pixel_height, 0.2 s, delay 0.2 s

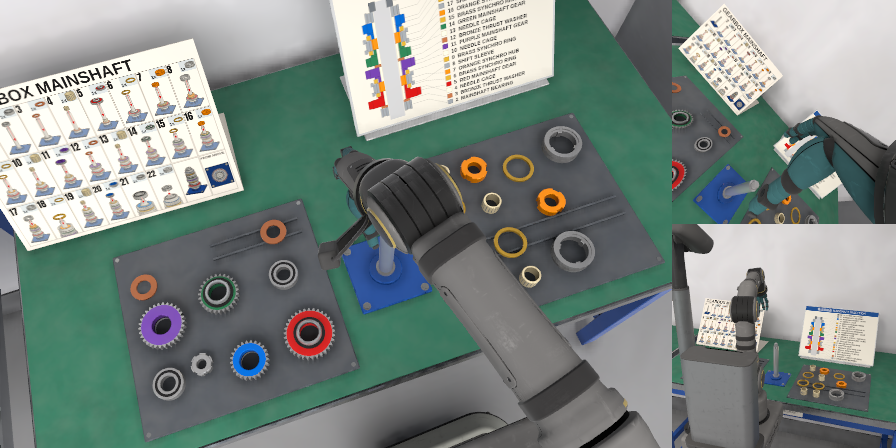R -6 618 307, 0 100 0, -35 0 94, 81, tips 13 -10 103, 18 89 104, 3 90 105. Base. Camera 983, -5 91 42, 100 5 0

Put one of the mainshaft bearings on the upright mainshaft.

R359204365500500500500 B512527475
